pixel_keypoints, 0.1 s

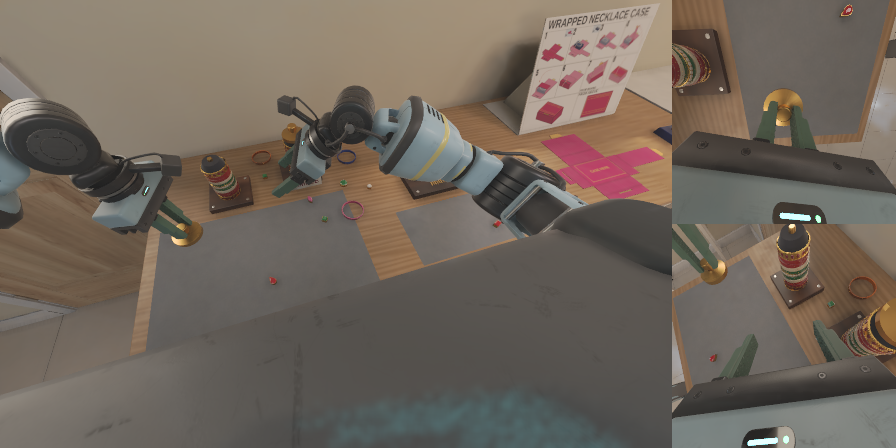R -120 -105 495, -71 35 61, 2 -86 52, 78. L -303 7 439, 14 52 84, 2 85 -53, 19. Base. Camera 1329, 0 -53 -85

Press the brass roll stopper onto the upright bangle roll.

R505398501463468502468417502 L288409510344481525346469501 B500500500
